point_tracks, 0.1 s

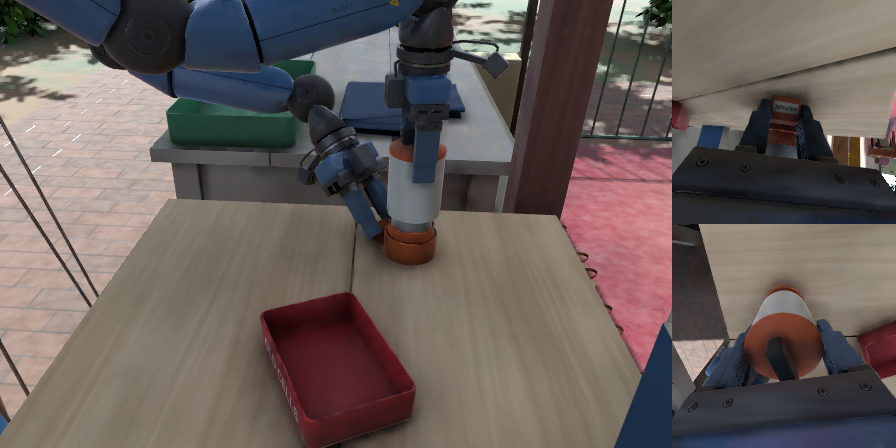R 109 -86 762, 0 86 51, 8 51 -86, 75. L 69 0 858, 49 87 -8, 72 -35 60, 32. Base. Camera 457, 1 -86 -51
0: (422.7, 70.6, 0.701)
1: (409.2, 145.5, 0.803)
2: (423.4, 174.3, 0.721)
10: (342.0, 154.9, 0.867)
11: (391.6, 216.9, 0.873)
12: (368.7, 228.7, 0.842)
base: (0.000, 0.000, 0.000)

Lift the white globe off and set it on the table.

0: (415.3, 47.0, 0.683)
1: (412.0, 126.1, 0.783)
2: (416.5, 152.7, 0.709)
10: (341.9, 155.2, 0.867)
11: (384.7, 220.6, 0.864)
12: (375.9, 225.2, 0.852)
